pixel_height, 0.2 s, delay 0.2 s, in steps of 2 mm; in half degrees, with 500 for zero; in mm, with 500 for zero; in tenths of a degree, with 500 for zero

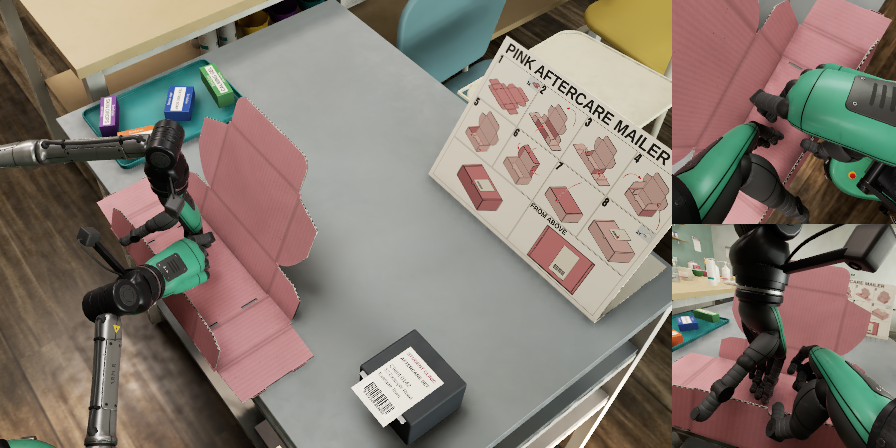R -259 1015 747, -9 83 55, 83 -24 50, 29, tips 18 17 106, 16 78 107, 6 44 74, -10 40 66, -22 39 60. L -309 1021 770, -64 73 -22, -72 -68 -16, 96, tips 15 12 123, 21 -104 125, 4 -104 125, -12 -106 122, -28 -104 102. Base. Camera 1895, 0 78 63, 100 0 0

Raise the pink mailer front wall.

R184260438499500500501t497499500i500500500m500500500r500501500l500500500 L157253430497500504500t500500500i500499500m498476494r501480491 B500500500
